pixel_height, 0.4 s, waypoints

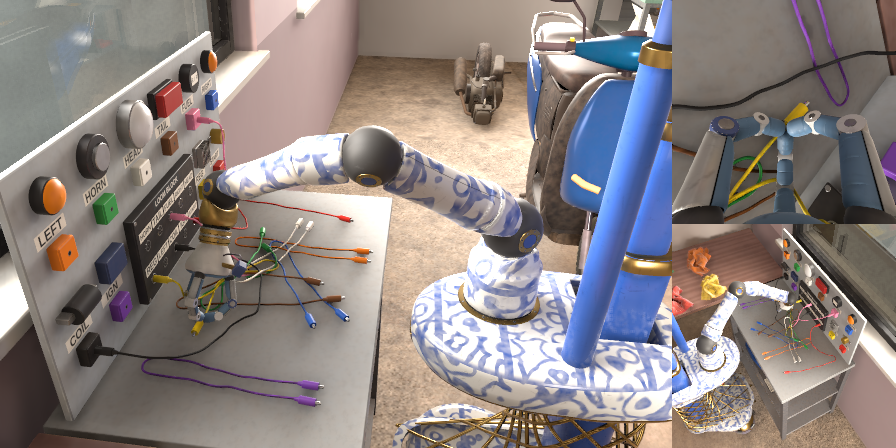R -248 723 854, -15 85 -50, -95 -26 -17, 3, tips 0 -8 133, 11 6 129, -7 6 133. Base. Camera 742, 0 51 86, 100 -1 0

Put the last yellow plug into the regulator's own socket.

R199310043500500500497t500506496i496498499m507494494 B500500500
